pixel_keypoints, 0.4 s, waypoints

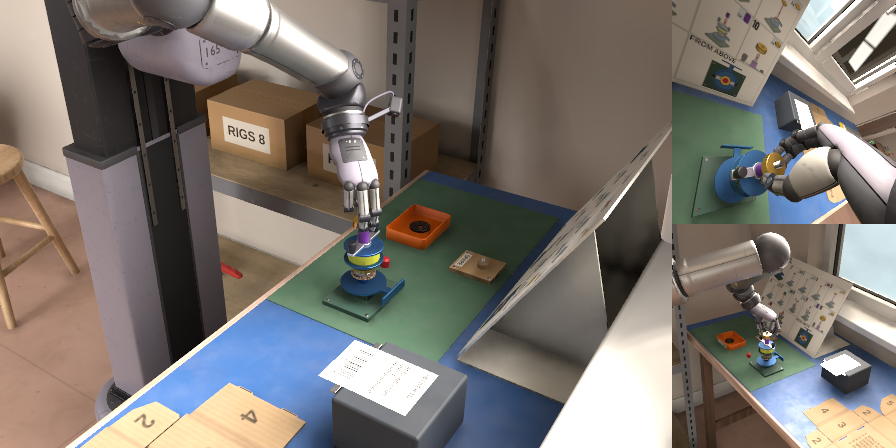R 38 -8 1032, 2 86 51, 21 50 -84, 22, tips 14 22 104, 20 58 105, 5 57 105, -9 36 47. Base. Camera 652, -1 -86 -51

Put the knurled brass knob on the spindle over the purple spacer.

R527373501517480500536501501t499497500i500503500m500504500r500500500 B500500500
